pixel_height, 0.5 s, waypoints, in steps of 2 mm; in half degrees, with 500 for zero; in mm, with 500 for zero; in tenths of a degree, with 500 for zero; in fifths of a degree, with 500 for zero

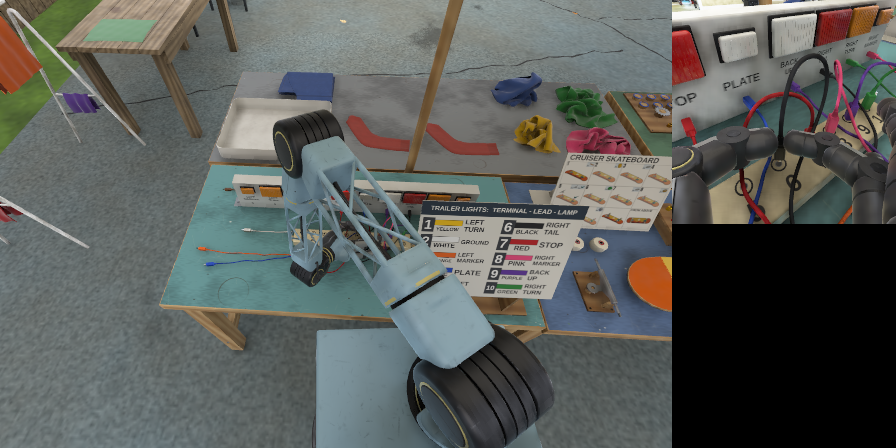R 84 986 624, 62 31 72, 75 2 -66, 4, tips 0 -18 159, 30 95 177, 0 10 161, -30 95 176. Base. Head -2 57. Camera 1910, 0 84 55, 100 0 0

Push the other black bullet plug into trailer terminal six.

R358230459500500500496t500505497i500500500m500491495r500500501 B500500500 E500500
